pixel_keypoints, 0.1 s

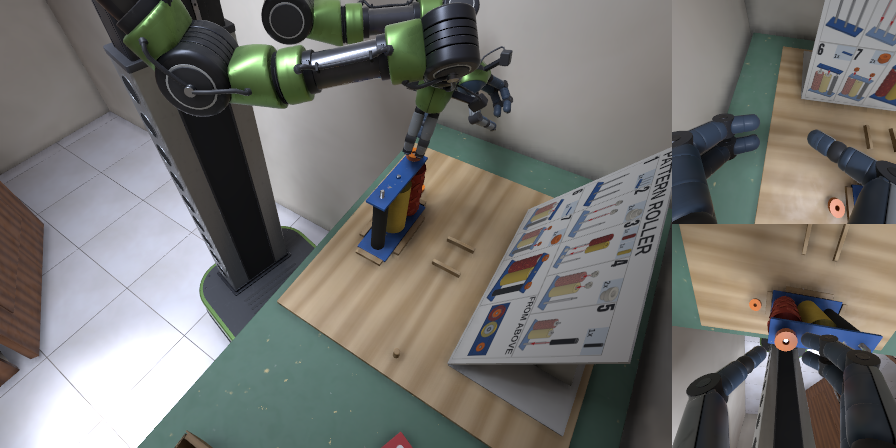R 155 -158 723, -8 58 81, -36 74 -57, 38, tips 0 -28 145, 12 27 147, -12 27 147. L 347 -217 817, 62 73 30, -54 67 -51, 46, tips 0 32 129, 12 -31 131, -12 -31 131. Base. Camera 687, -4 -62 -78

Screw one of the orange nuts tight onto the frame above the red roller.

R596290503581358504580391497t500500500i500500500m500500500 L632275500657358502666335498t500500500i500500500m500500500 B500500500
